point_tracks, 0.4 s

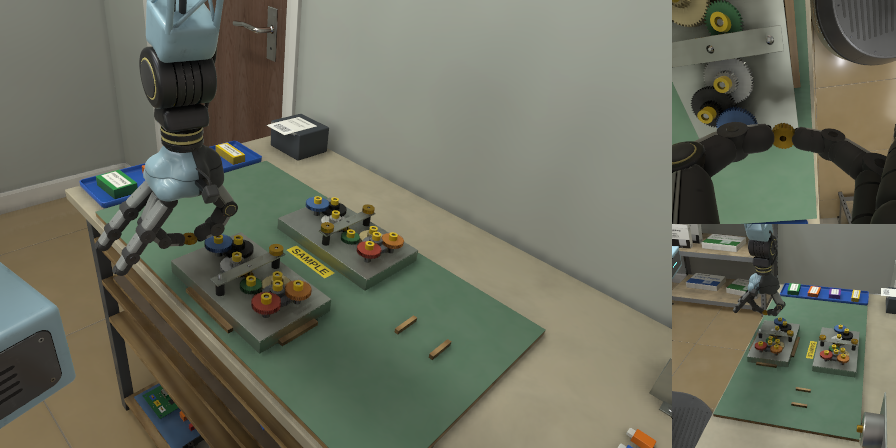R -244 27 843, -10 83 55, -82 24 -51, 16, tips 0 -22 157, 30 116 164, 0 18 159, -30 126 155. Camera 596, 10 -84 -54
0: (184.2, 176.0, 0.778)
1: (199.0, 236.7, 0.852)
2: (178.0, 242.2, 0.834)
3: (0.000, -0.022, 0.157)
4: (0.030, 0.116, 0.164)
5: (0.000, 0.018, 0.159)
6: (-0.030, 0.126, 0.155)

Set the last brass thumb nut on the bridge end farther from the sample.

0: (213.6, 194.7, 0.734)
1: (221.7, 258.2, 0.806)
2: (209.5, 262.4, 0.793)
3: (0.000, -0.017, 0.155)
4: (0.030, 0.117, 0.164)
5: (0.000, 0.009, 0.156)
6: (-0.030, 0.125, 0.156)
